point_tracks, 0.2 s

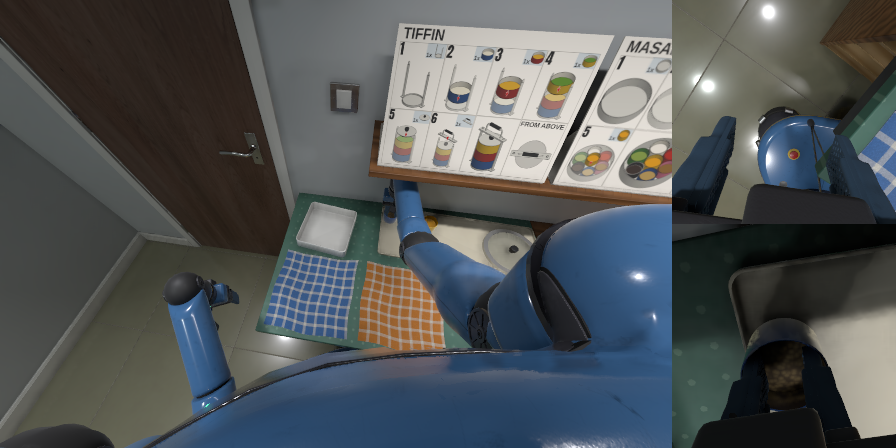R 227 -45 989, 1 56 83, 99 13 -9, 28. L -348 242 739, -4 43 90, 96 -23 15, 70. Base. Camera 852, 0 -56 -83
0: (396.3, 192.6, 0.890)
1: (384.4, 211.3, 0.992)
2: (396.2, 212.7, 0.987)
10: (204.1, 295.3, 0.630)
11: (236.7, 297.6, 0.745)
12: (206.4, 305.9, 0.732)
base: (0.000, 0.000, 0.000)

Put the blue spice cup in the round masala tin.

0: (401.7, 189.9, 0.854)
1: (388.5, 209.5, 0.956)
2: (401.4, 211.1, 0.951)
10: (204.0, 295.5, 0.630)
11: (236.7, 297.7, 0.745)
12: (206.4, 306.0, 0.731)
